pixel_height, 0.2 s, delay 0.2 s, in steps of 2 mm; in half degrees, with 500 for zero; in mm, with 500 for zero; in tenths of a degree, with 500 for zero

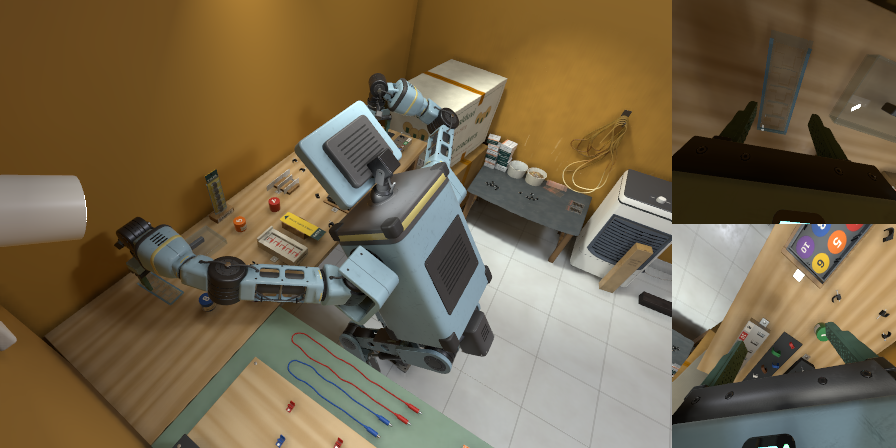R 172 821 1325, -1 100 -1, -96 -1 -28, 110. L -535 957 680, -1 100 1, 51 0 86, 72. Base. Camera 1827, 2 72 70, 100 -3 0

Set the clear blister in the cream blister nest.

L157282421
